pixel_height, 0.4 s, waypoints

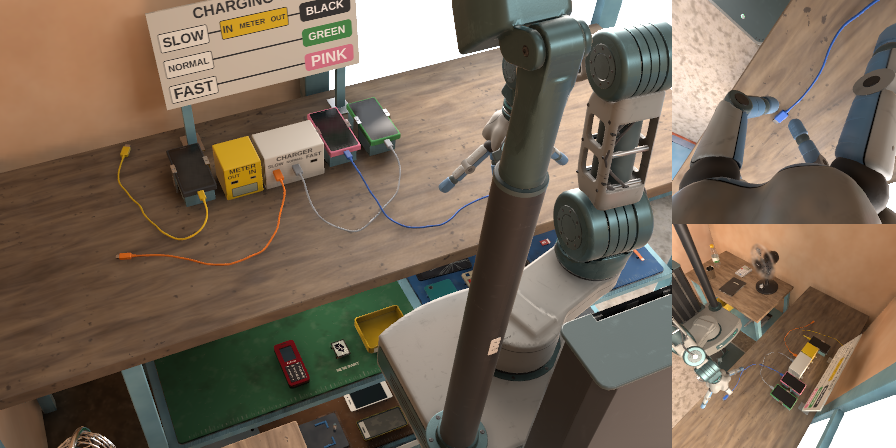R 326 1053 1084, -1 100 -1, -31 1 95, 26, tips 0 -23 158, 124 0 138, 0 22 158, -124 0 138. Base. Camera 1123, 0 74 68, 100 0 0

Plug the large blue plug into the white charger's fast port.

R506186017501500500500i501500499m500500500r500500500 B500500500
